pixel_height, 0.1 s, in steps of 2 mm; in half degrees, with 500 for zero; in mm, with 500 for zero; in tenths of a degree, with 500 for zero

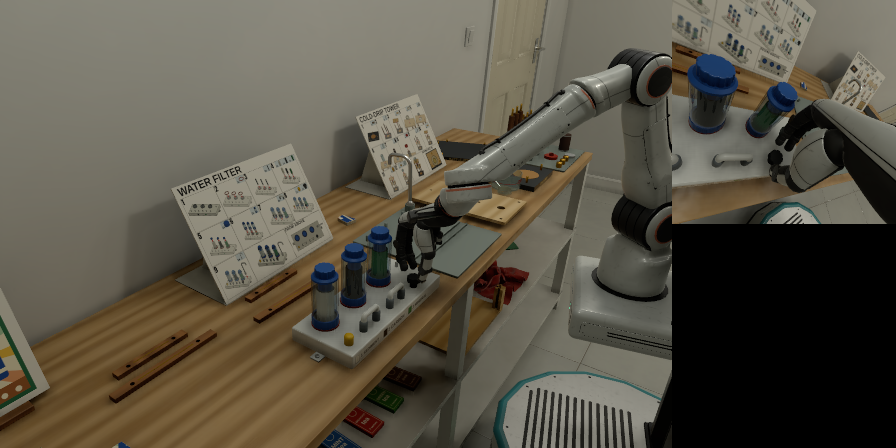R 183 652 1086, 0 100 0, -39 0 92, 37, tips 21 37 177, 34 95 178, 9 95 178, -14 58 94, -31 55 85. Base. Camera 1517, 0 44 90, 100 0 0

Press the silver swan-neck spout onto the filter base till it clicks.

R414267434500500500501t500500499i500500500l500500500 B500500500
